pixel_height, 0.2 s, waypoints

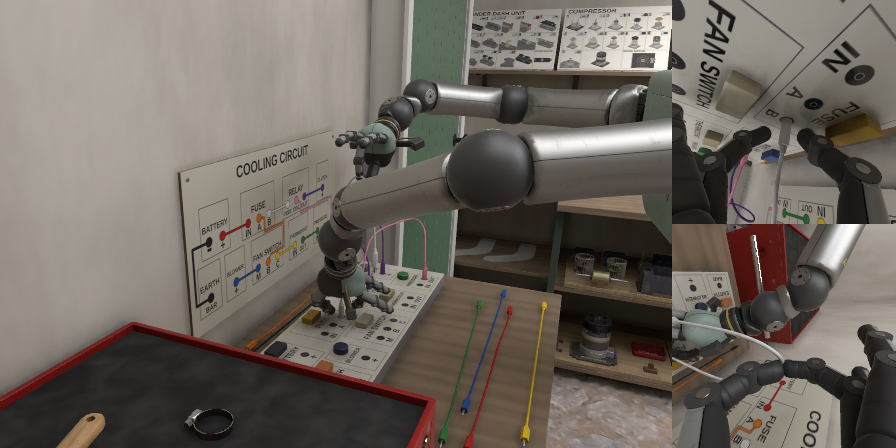R 44 213 999, -37 41 -83, -17 -91 -38, 0, tips 0 -9 128, 23 77 145, 0 6 131, -23 77 145. L 14 490 1008, 2 83 56, -99 10 -10, 25, tips 0 22 145, 23 -96 135, 0 -20 146, -23 -97 134. Base. Camera 544, 0 29 96, 100 -1 0

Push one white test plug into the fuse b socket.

R357175331t500507495i500500500m500488492r500500500 L341307057500500500499t500500500i500495495m500501501r500496496 B500500500
